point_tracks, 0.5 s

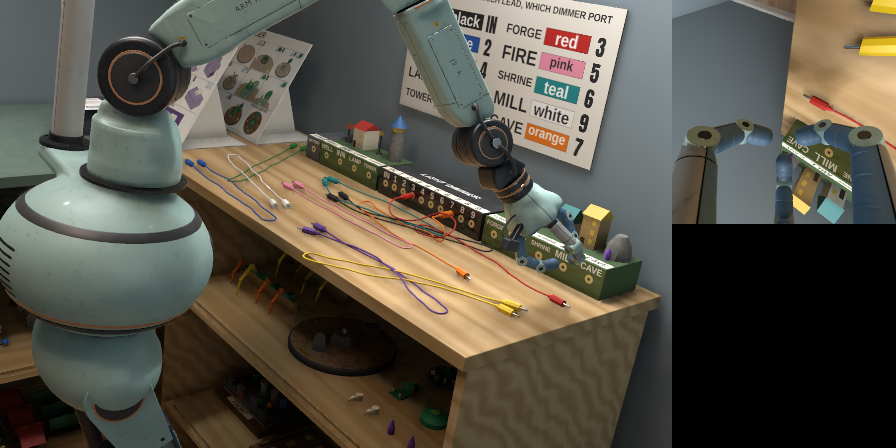R 380 59 1280, 62 74 28, -28 -13 95, 27, tips 0 -22 133, 19 11 132, -18 11 132. Base. Camera 539, 11 -93 -34
0: (527.1, 204.8, 1.246)
1: (575.6, 261.8, 1.258)
2: (559.3, 256.8, 1.302)
3: (0.000, -0.022, 0.133)
4: (0.019, 0.011, 0.132)
5: (-0.018, 0.011, 0.132)
base: (0.000, 0.000, 0.000)

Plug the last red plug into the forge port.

0: (521.0, 201.5, 1.265)
1: (557.7, 266.8, 1.272)
2: (567.0, 249.9, 1.302)
3: (0.000, -0.022, 0.132)
4: (0.019, 0.011, 0.133)
5: (-0.019, 0.011, 0.132)
